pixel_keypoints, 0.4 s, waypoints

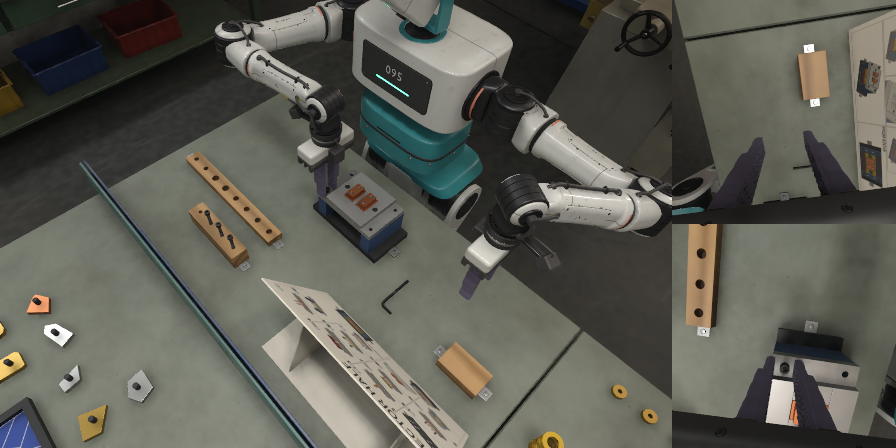R -23 -90 1134, -1 59 81, 74 -55 40, 25. L 273 113 892, -1 58 82, -74 55 -39, 53. Base. Camera 983, 1 -58 -82

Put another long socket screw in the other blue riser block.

R489386489484444491496432489 L656536500627602500650569500
